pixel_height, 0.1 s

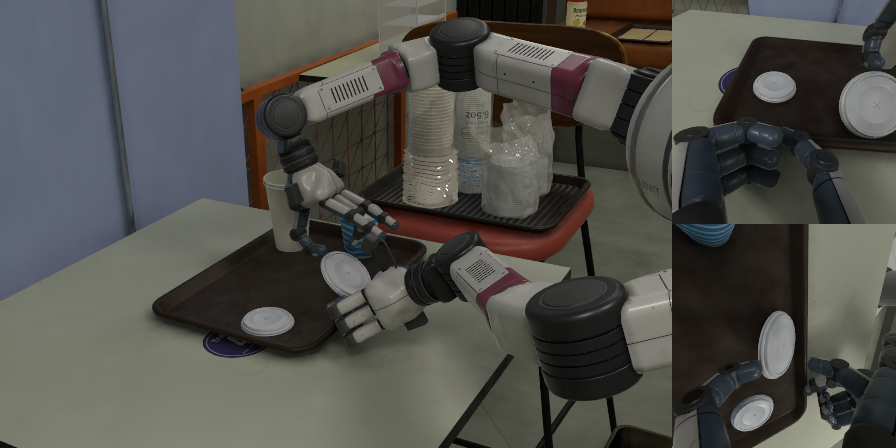R -13 572 1286, 36 91 -21, 79 -42 -45, 46, tips 0 -32 129, 23 102 129, 0 32 131, -23 102 129. L -12 616 1143, -74 53 42, 49 0 87, 0, tips 0 0 145, 23 -11 108, 0 -11 108, -23 -11 108. Camera 648, -1 38 93, 100 3 0

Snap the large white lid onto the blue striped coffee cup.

R340247082494500489501t500500502i500501500m500500500r500501500 L338319027500500499501t500508504i500500500m500499501r500500500
